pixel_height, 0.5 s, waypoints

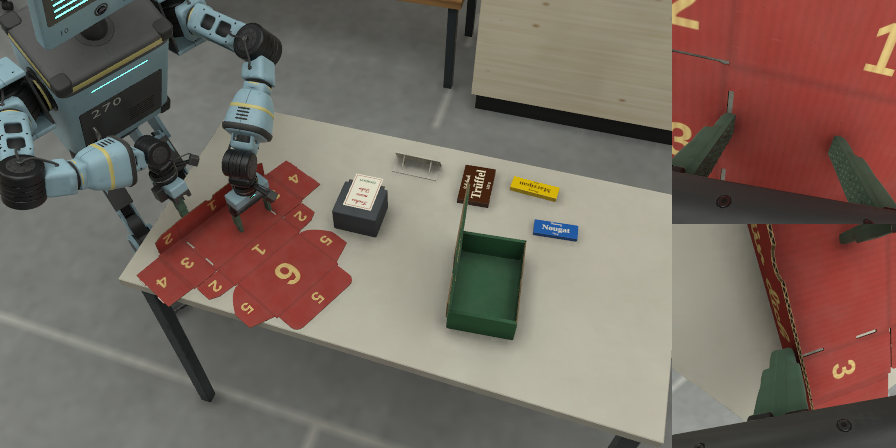R -508 1378 1142, 16 97 -17, 68 -23 -69, 0. L -330 1430 1162, 0 100 0, -71 0 -70, 89. Base. Camera 1445, -6 78 62, 100 7 0

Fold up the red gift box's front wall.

R196230033501500502500 L254219000501501501501 B500500500
